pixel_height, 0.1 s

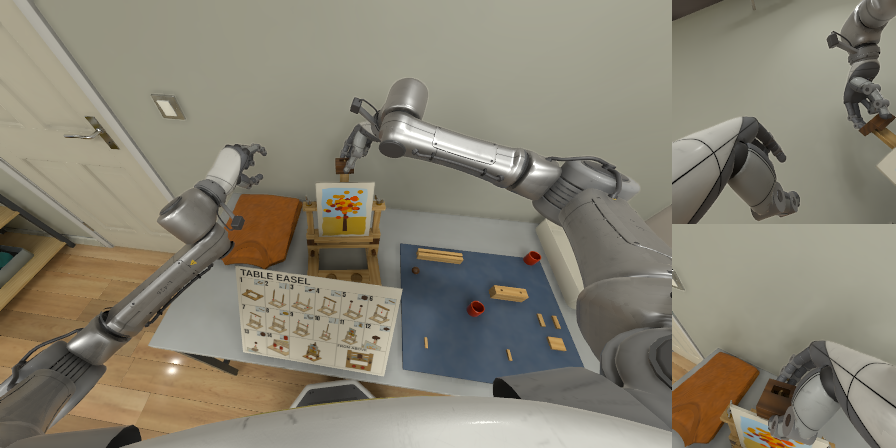R 28 428 553, -45 88 -17, 0 19 98, 42, tips 14 20 134, 26 78 136, 7 78 135, -11 47 60. L -194 407 515, 30 60 74, -20 80 -56, 28, tips 14 -20 134, 16 -82 135, 7 -47 80, -11 -44 71. Base. Camera 825, 0 79 62, 100 0 0

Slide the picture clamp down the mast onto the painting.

R345161397500500500485t499517497i500493499m500493498r500500500 L260164418500500500499t500501500i500500500m500500500r500500500 B500500500
